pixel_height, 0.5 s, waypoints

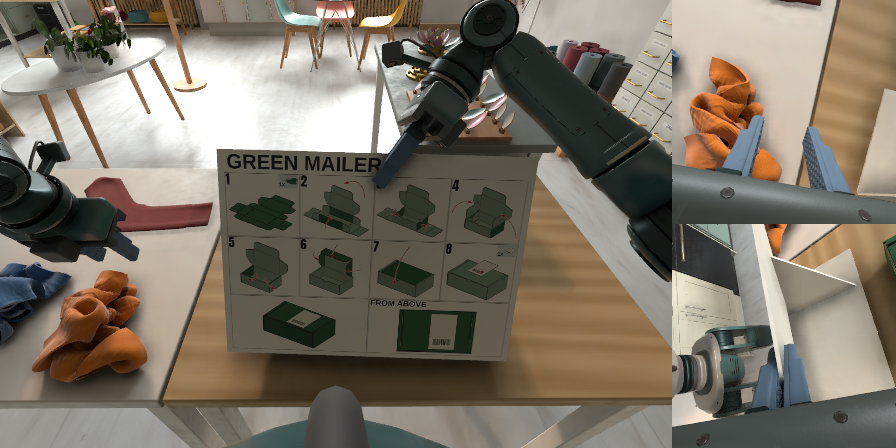R 61 255 364, -58 71 -40, 2 50 86, 3. L -330 368 331, 1 94 34, 100 -1 0, 40. Base. Head 0 43. Camera 527, 0 68 73, 100 0 0

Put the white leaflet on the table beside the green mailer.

R349192244499497500497 L113251159
